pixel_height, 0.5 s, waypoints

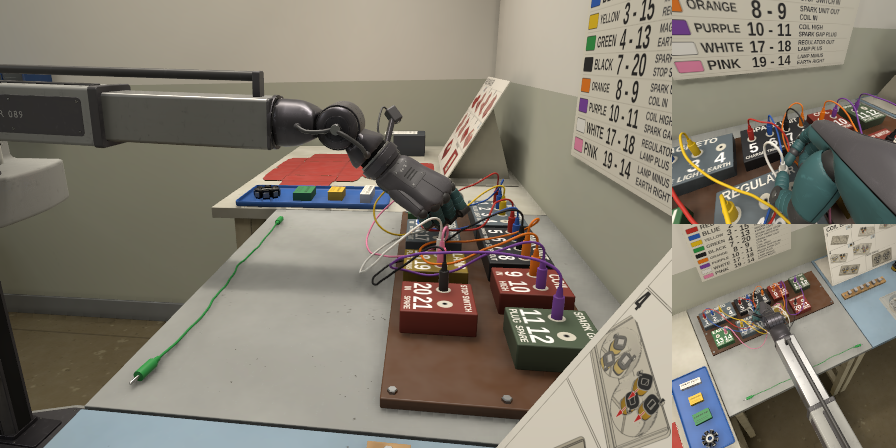R 174 245 786, 43 80 42, 66 4 -75, 0, tips 18 36 104, 19 59 104, 7 33 78, -8 30 70, -17 31 62. Base. Camera 314, -1 30 95, 100 2 0

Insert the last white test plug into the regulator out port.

R440219071500500500500t501502498i500497499m500500499r500500499l501500501
